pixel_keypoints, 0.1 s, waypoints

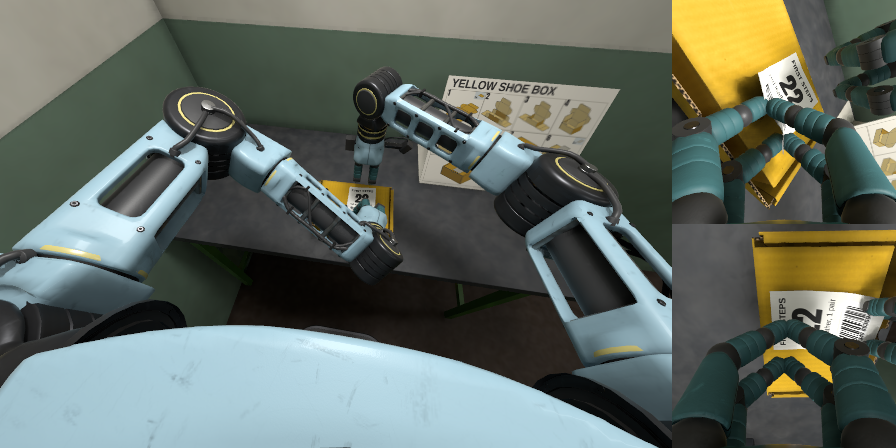R 74 -122 591, 0 50 87, -14 86 -49, 0, tips 18 -2 130, 19 7 131, -19 5 131, -19 -5 130. L 71 -33 569, 3 -40 92, 49 -79 -36, 0, tips 19 -6 125, 19 -19 128, -19 -6 130, -19 5 130. Base. Camera 585, 0 -50 -87

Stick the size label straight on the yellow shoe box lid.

R533374499527426499527434499t500518489i500470480m500472481r500526482 L532510498529475498525484498t500493496i500514495m500527481r500472481 B500500500
